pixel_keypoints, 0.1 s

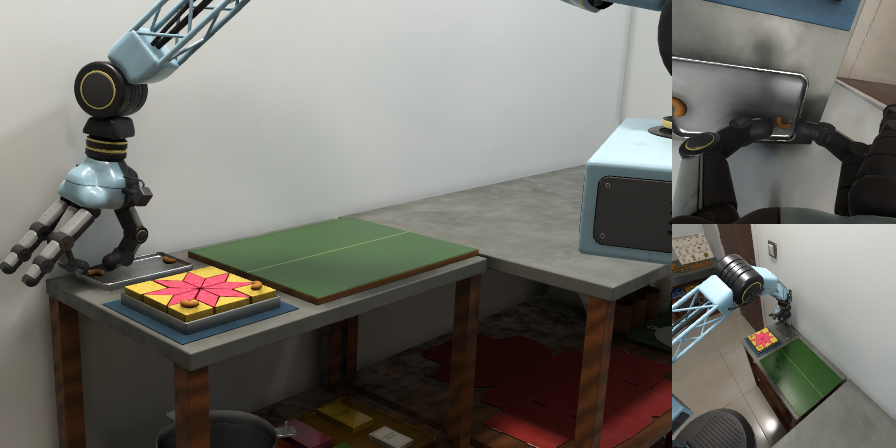R -370 70 1241, -15 96 22, -63 7 -77, 26, tips 0 -26 157, 30 125 157, 0 24 160, -30 125 157. Camera 1174, 2 -97 -24

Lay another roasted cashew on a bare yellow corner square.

R269454502274564502249569502t500500500i500500500m500500500r500500500
